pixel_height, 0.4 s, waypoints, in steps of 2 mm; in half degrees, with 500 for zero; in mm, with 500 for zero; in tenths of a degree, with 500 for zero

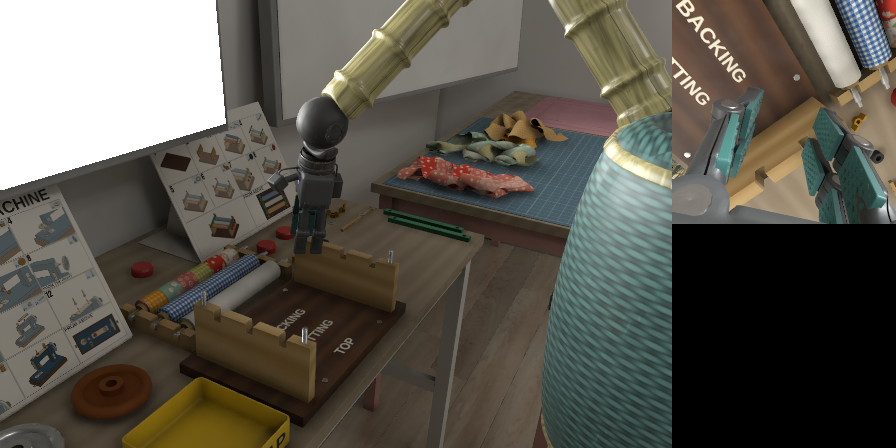R -33 497 1040, -10 98 15, -17 -17 97, 47. Base. Camera 1394, 2 41 91, 100 -4 0

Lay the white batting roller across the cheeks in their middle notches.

R274244442511449503499 B500500500
